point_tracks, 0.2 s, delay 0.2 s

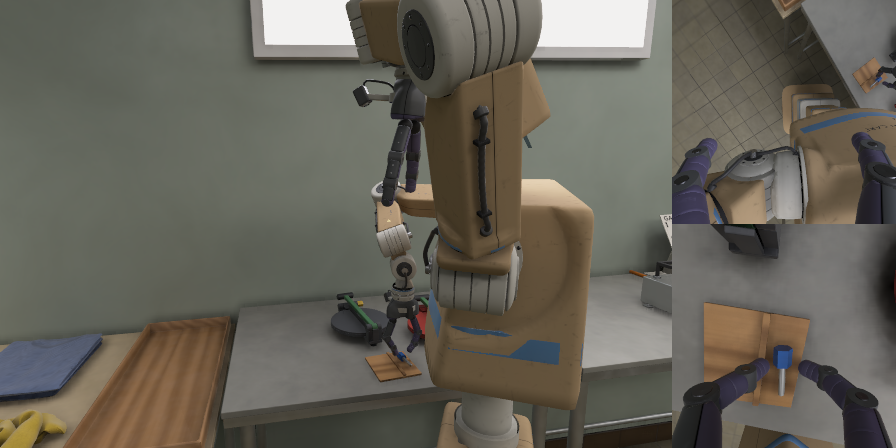R 182 340 1108, 3 98 19, 93 -10 36, 27, tips 0 -22 146, 0 22 147. L 93 -50 585, -10 97 24, 37 -19 91, 126, tips 0 75 146, 0 -74 147. Base. Camera 1473, -3 -98 -19
0: (401.8, 306.2, 1.085)
1: (394.0, 349.5, 1.099)
2: (409.2, 345.9, 1.116)
3: (0.000, -0.022, 0.146)
4: (0.000, 0.022, 0.147)
10: (412.0, 101.6, 0.556)
11: (409.9, 183.0, 0.651)
12: (387.3, 194.6, 0.518)
13: (0.000, 0.075, 0.146)
14: (0.000, -0.074, 0.147)
base: (0.000, 0.000, 0.000)

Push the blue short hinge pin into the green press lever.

0: (403.3, 310.3, 1.087)
1: (395.0, 353.1, 1.104)
2: (410.9, 350.2, 1.117)
4: (0.000, 0.022, 0.146)
